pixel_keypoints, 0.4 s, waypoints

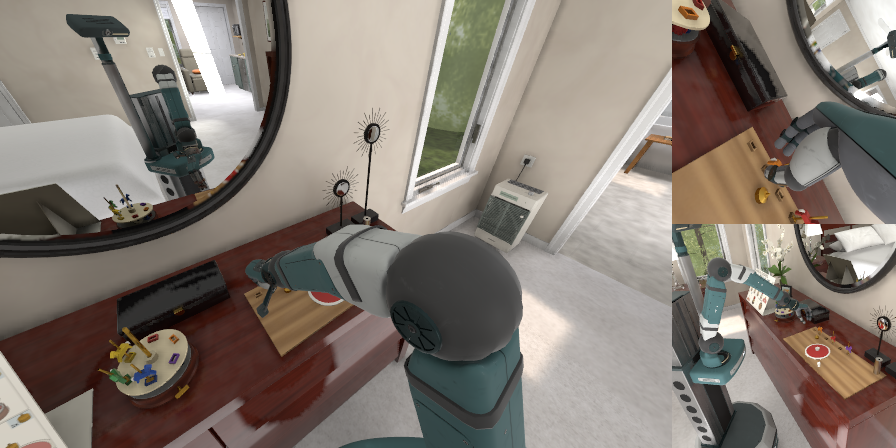R -197 174 700, 1 60 80, -82 -46 35, 26, tips 15 26 124, 21 68 126, 4 68 125. Base. Camera 675, 0 -80 -60

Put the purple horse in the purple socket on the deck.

R461512638473545629465534626t500500500i500500500m500500500 B500500500
